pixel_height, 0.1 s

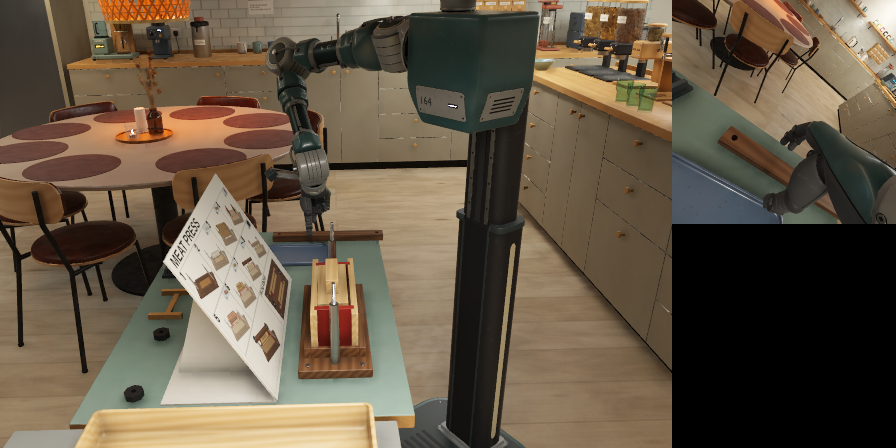R -81 583 1396, -1 100 0, -1 0 100, 74, tips 15 2 124, 24 91 126, 6 91 126, -10 40 66, -21 39 60. Base. Camera 622, -1 38 92, 100 2 0

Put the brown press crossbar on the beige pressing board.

R309223041500500500501t500499500i500500500m500500500r500501500l500500500 B500500500
